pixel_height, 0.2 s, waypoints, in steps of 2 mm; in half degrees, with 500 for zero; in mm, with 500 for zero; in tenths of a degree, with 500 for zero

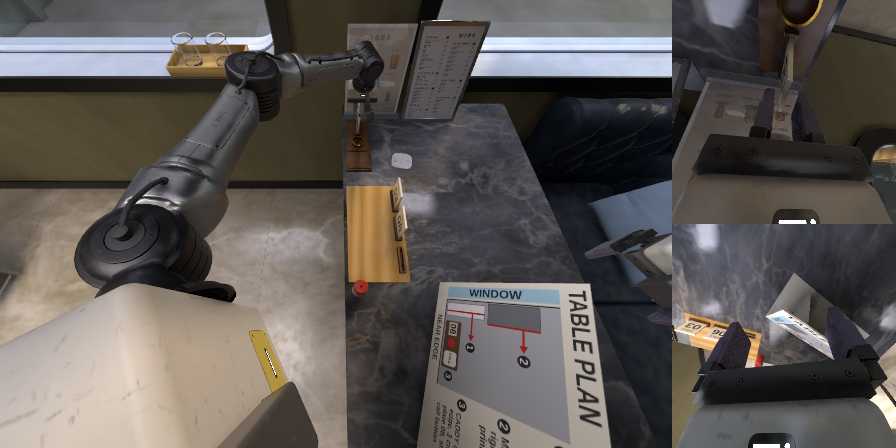R 440 334 61, 21 97 11, 45 0 -89, 94. L 84 539 694, 1 96 27, -100 0 1, 24. Base. Camera 1415, 0 91 41, 100 0 0

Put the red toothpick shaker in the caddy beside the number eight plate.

R634280540500500500500 L360117440492500500536
